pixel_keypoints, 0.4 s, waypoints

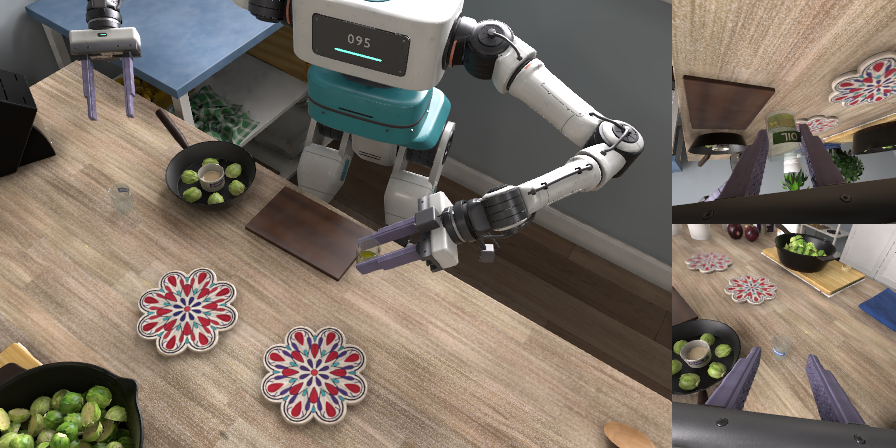R -453 -225 1228, 10 99 -7, -99 9 -11, 62. L 52 56 1086, -83 31 45, -5 77 -63, 42. Base. Camera 978, 3 -63 -77

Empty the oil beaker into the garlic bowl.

R272246500 L537483528480526534484492530
